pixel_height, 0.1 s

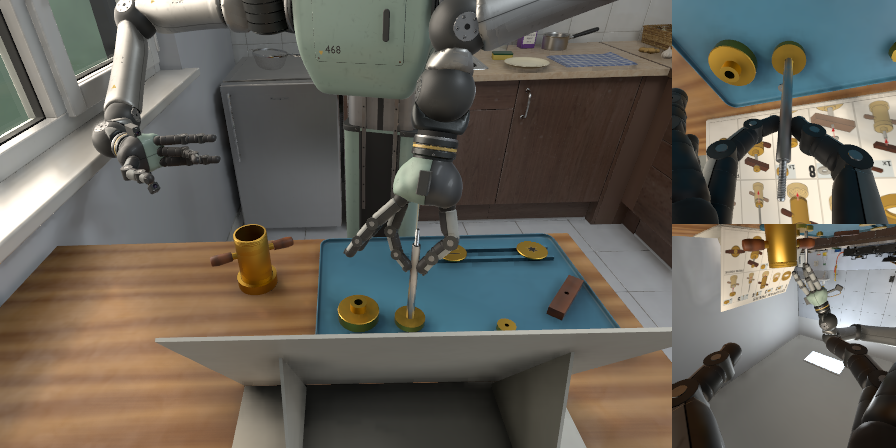R -316 334 714, 76 0 -64, 64 0 76, 80, tips 0 -50 145, 23 102 129, 0 48 147, -23 102 129. L 100 379 475, -16 92 -36, 93 2 -36, 5, tips 0 13 144, 23 -89 139, 0 -9 146, -23 -89 139. Base. Camera 505, -2 55 84, 100 3 0

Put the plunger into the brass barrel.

R171167170500500500499t500500500i500500500m500501500r500500500 L413258128500500500495t500492497i500507504m500514494r500507504 B500500500
